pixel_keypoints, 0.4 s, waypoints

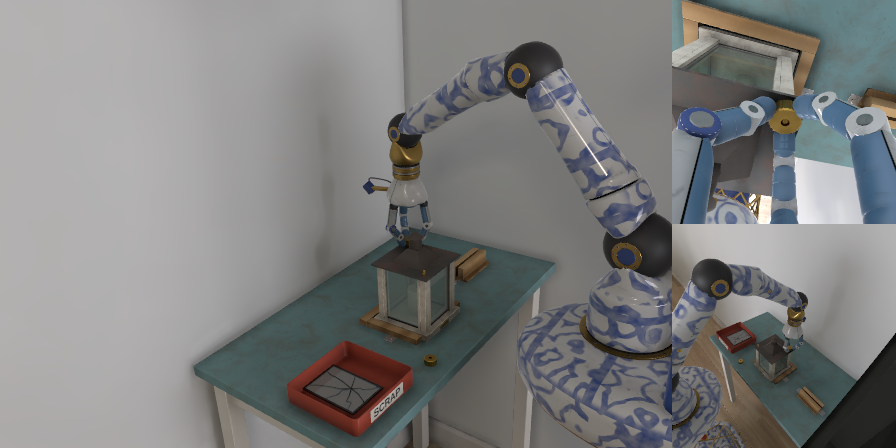R 163 32 1413, 7 92 40, 82 -28 51, 17, tips 0 -15 147, 15 8 146, -15 9 147. Base. Camera 773, -7 -91 -40

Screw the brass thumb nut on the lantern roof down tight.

R569446500566519509575520491t500506497i491497496m508496497 B500500500
